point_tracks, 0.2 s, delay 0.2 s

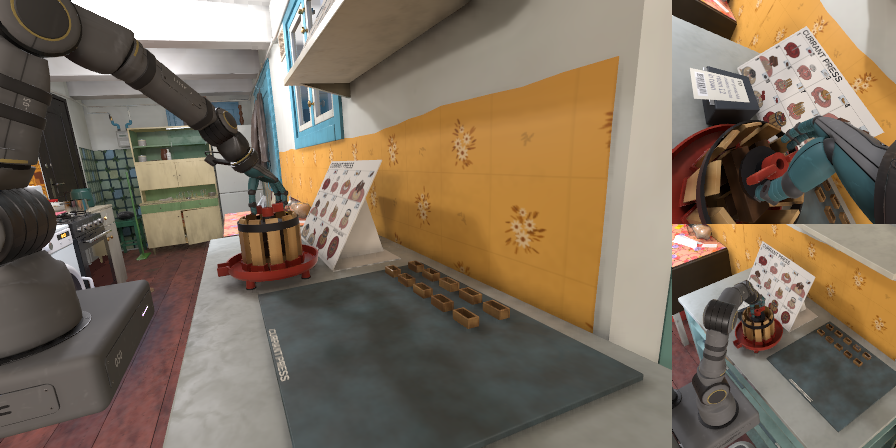R -169 -40 795, 8 98 20, 69 -19 69, 63, tips 13 2 105, 17 78 105, 3 76 105. Base. Camera 282, -8 -98 -20
0: (260.7, 157.1, 0.771)
1: (251.9, 209.4, 0.766)
2: (280.3, 204.1, 0.824)
3: (0.013, 0.002, 0.105)
4: (0.017, 0.078, 0.105)
5: (0.003, 0.076, 0.105)
base: (0.000, 0.000, 0.000)

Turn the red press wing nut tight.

0: (258.9, 157.2, 0.770)
1: (250.4, 209.3, 0.771)
2: (279.0, 204.4, 0.817)
4: (0.017, 0.074, 0.105)
5: (0.003, 0.074, 0.105)
